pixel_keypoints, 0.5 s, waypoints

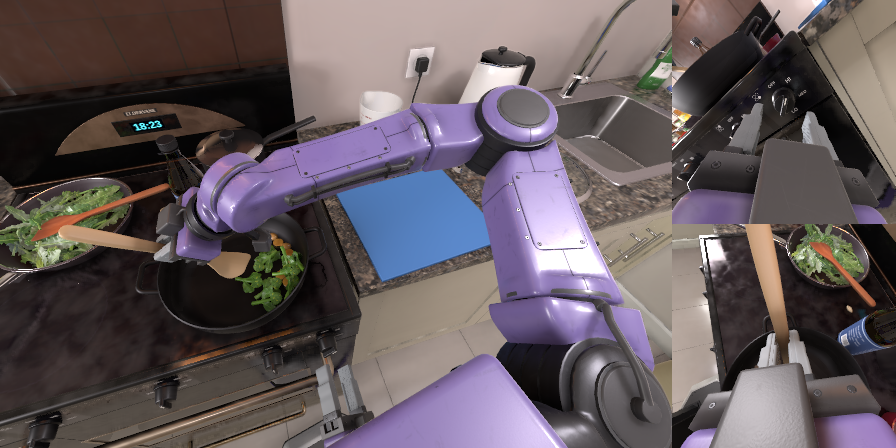R -268 39 455, -76 36 54, -12 -90 43, 16. L -1 284 542, -28 -73 62, 62 36 70, 56. Base. Head -26 50. Camera 1446, 0 -64 -77

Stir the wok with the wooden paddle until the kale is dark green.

R364521560325550564328533547 L518836499 B500500500 E500500
